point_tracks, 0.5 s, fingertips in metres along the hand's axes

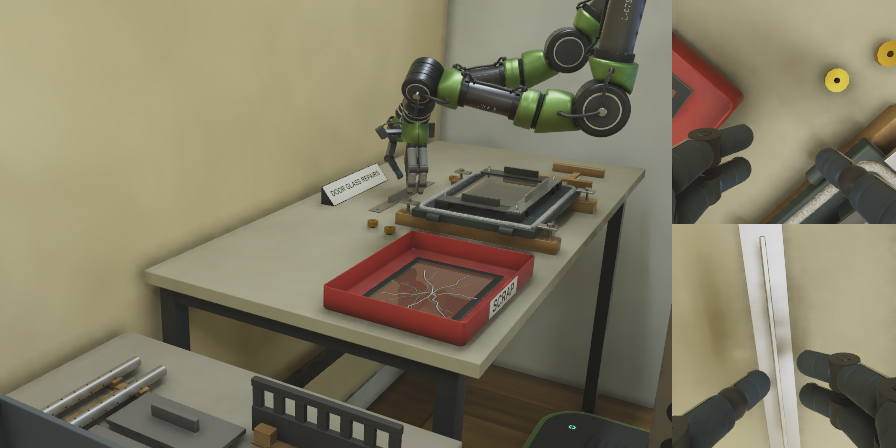R 183 -133 2007, 8 96 26, 85 7 -52, 17, tips 0 -17 146, 12 17 146, -12 16 146. L 166 -87 1657, -1 97 25, -9 -25 96, 39, tips 0 29 146, 12 -27 147, -12 -28 147. Base. Camera 578, 2 -95 -32
0: (402.1, 126.8, 1.975)
1: (398.3, 172.0, 2.017)
2: (411.0, 172.6, 1.998)
3 thumb: (0.000, -0.017, 0.146)
4 index: (0.012, 0.017, 0.146)
5 middle: (-0.012, 0.016, 0.146)
10: (413.8, 127.5, 1.627)
11: (409.4, 180.1, 1.686)
12: (414.5, 185.7, 1.629)
13 thumb: (0.000, 0.029, 0.146)
14 index: (0.012, -0.027, 0.147)
15 middle: (-0.012, -0.028, 0.147)
base: (0.000, 0.000, 0.000)

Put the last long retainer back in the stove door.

0: (401.0, 139.8, 1.987)
1: (397.4, 184.5, 2.028)
2: (409.8, 185.2, 2.009)
4 index: (0.012, 0.016, 0.146)
5 middle: (-0.012, 0.017, 0.146)
10: (413.8, 127.5, 1.627)
11: (409.4, 180.2, 1.685)
12: (414.5, 185.7, 1.629)
14 index: (0.012, -0.028, 0.147)
